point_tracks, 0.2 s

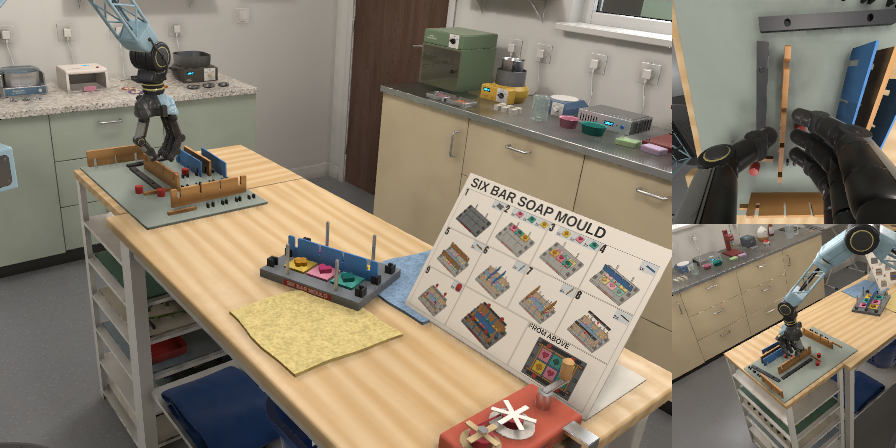R -512 -207 1869, -2 91 42, 78 -25 58, 16, tips 0 -21 176, 30 18 178, 0 18 178, -30 19 178. Camera 681, 5 -91 -40
0: (154.7, 111.1, 1.818)
1: (152.8, 152.8, 1.858)
2: (164.4, 150.5, 1.879)
3: (0.000, -0.021, 0.176)
4: (0.030, 0.018, 0.178)
5: (0.000, 0.018, 0.178)
6: (-0.030, 0.019, 0.178)

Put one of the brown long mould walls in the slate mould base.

0: (154.9, 117.8, 1.825)
1: (151.9, 159.4, 1.864)
2: (166.0, 156.4, 1.889)
3: (0.000, -0.026, 0.176)
4: (0.030, 0.024, 0.178)
5: (0.000, 0.024, 0.178)
6: (-0.030, 0.024, 0.178)
